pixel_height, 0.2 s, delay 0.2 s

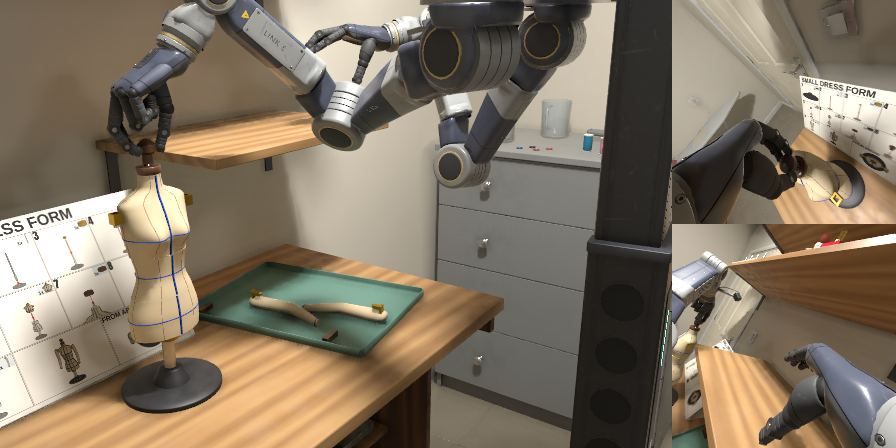R -9 95 1344, -61 74 -27, -74 -66 -12, 96, tips 15 -12 123, 21 106 124, 4 106 125, -13 107 122, -28 104 102. L -279 165 933, 2 100 0, 87 -2 50, 20, tips 15 -29 124, 24 -64 125, 6 -63 125, -11 -43 56, -22 -42 50. Base. Camera 560, -1 30 95, 100 3 0

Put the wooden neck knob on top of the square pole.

R331069465 L144144395502599501485t501486496i499508498m500506498r500500500l500500500
